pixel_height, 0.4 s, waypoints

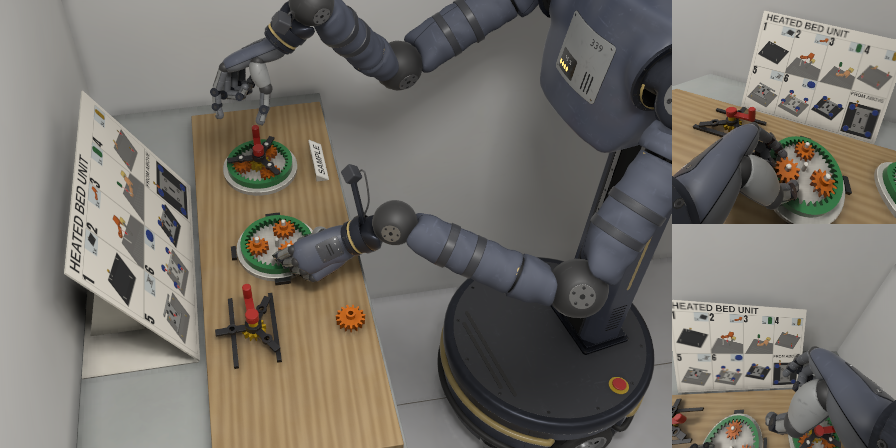R -173 835 1034, -11 89 -45, -97 0 24, 38, tips 15 10 124, 15 82 126, 6 44 74, -10 40 66, -21 39 59. L -92 1040 910, -46 68 57, 78 0 63, 21, tips 15 -21 124, 15 -72 125, 7 -43 74, -10 -40 66, -21 -39 59. Camera 1096, -1 73 68, 100 1 0

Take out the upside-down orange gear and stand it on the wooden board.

R239113261500500500499t500500500i500500500m500500500r500500500l500500500 L290248053500500500483t501492499i500509498m500500498r500500497l500500498
